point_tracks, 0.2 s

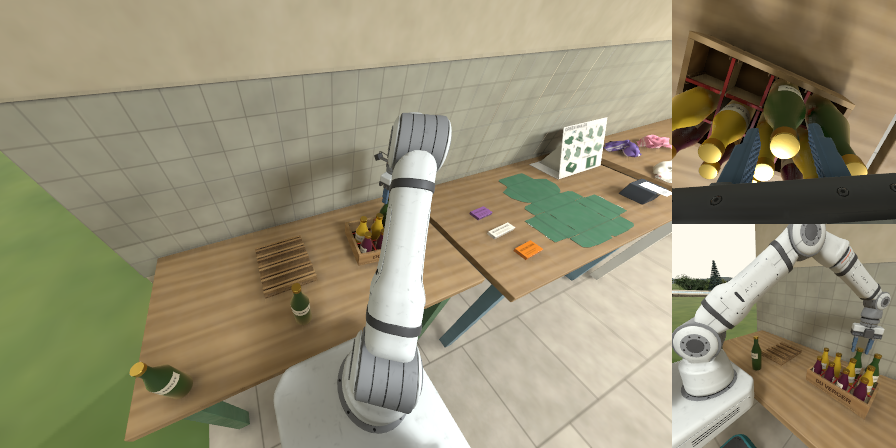R 215 -107 904, 0 71 71, 72 -49 49, 46. Base. Camera 769, 0 -71 -71
0: (393.9, 170.5, 0.820)
1: (383.2, 200.1, 0.888)
2: (393.2, 193.0, 0.921)
base: (0.000, 0.000, 0.000)

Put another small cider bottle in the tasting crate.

0: (394.0, 164.7, 0.795)
1: (383.0, 195.6, 0.864)
2: (393.3, 188.5, 0.896)
